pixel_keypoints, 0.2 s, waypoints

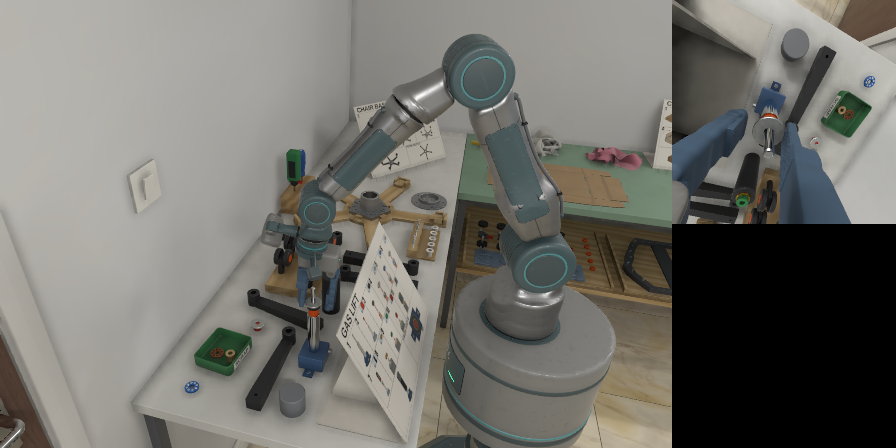R -68 168 1114, -13 84 53, -98 -20 7, 45. Base. Camera 908, 1 -86 -52

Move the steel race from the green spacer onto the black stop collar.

R474544498483613498455604498 B500500500
